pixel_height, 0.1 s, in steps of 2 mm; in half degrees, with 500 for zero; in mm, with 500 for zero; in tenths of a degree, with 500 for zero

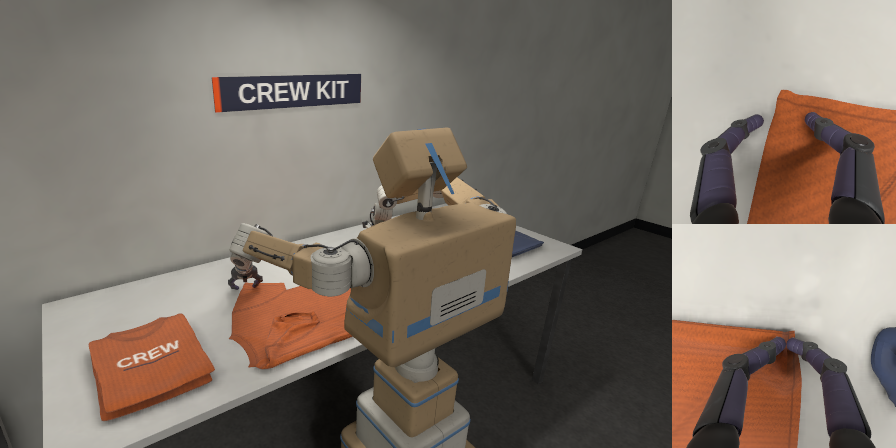R 147 785 1563, -15 96 23, 84 0 55, 0, tips 0 -6 146, 0 11 146. L -338 817 1388, -13 83 54, 97 0 24, 48, tips 0 33 146, 0 -32 147. Base. Camera 1633, 0 37 93, 100 -1 0

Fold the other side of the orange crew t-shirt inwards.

R369257424t500528481i500460473 L245285409500501500501t500501500i500500500 B500500500
